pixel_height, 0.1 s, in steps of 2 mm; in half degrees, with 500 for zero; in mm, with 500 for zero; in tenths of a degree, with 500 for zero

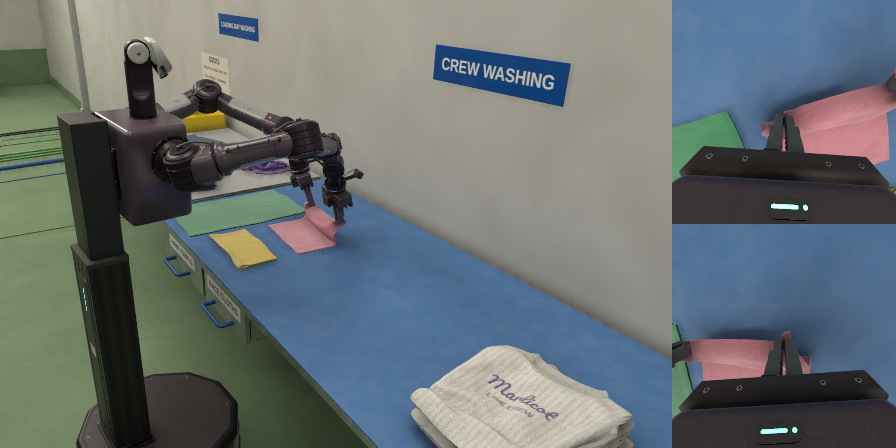R 27 729 1762, 12 96 26, 57 16 -81, 4. L -72 729 1909, 29 96 1, 19 -4 -98, 4. Base. Camera 1629, 1 39 92, 100 -2 0

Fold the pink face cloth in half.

R344222440501500496496 L315206439504500497496 B500500500
